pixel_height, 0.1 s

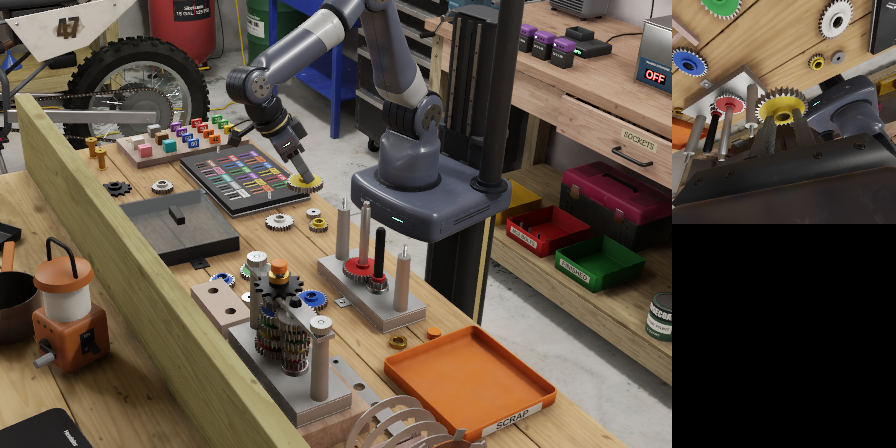R -39 766 1577, 47 87 15, -30 0 95, 26. Base. Camera 959, 1 49 87, 100 -3 0

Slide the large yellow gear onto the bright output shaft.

R321171214500499499474 B500500500
